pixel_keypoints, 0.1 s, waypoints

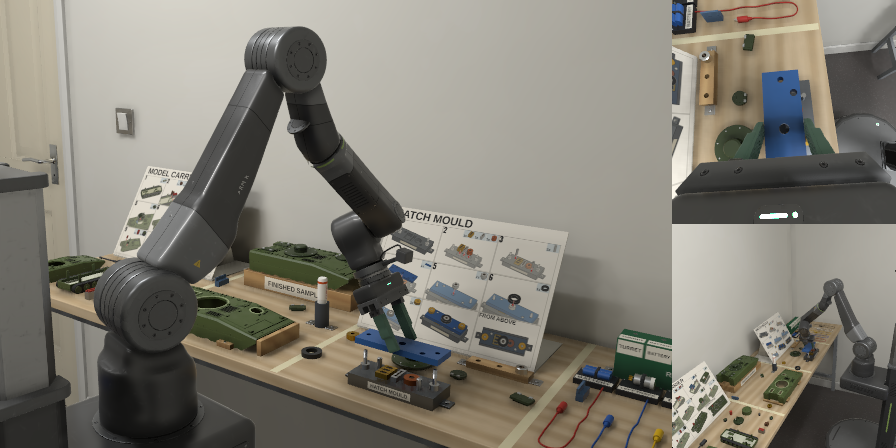R 123 219 1304, 39 92 -8, -57 17 -81, 56. Base. Camera 593, 2 -97 -22

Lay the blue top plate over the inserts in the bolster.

R536591486570671483553688489 B500500500
